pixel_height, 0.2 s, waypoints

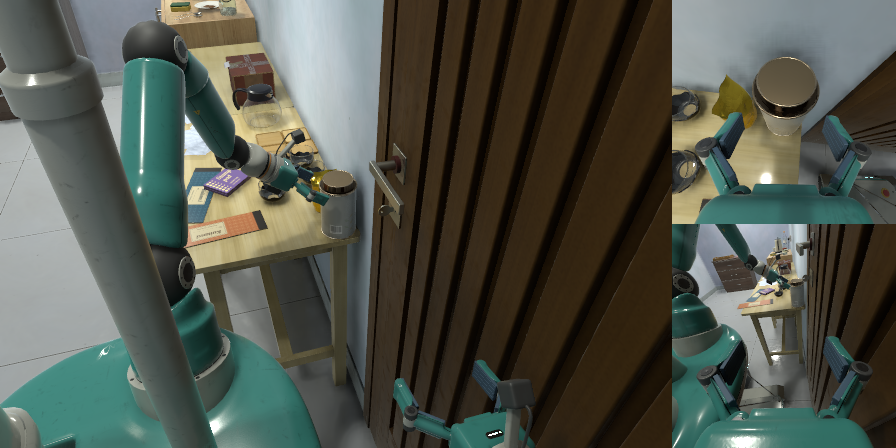R 121 510 339, -31 18 93, 95 9 30, 96. L -47 636 932, 74 60 29, 37 0 -93, 96. Camera 771, -1 62 78, 100 1 0

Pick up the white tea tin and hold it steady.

R437375261 L327192117500500500500
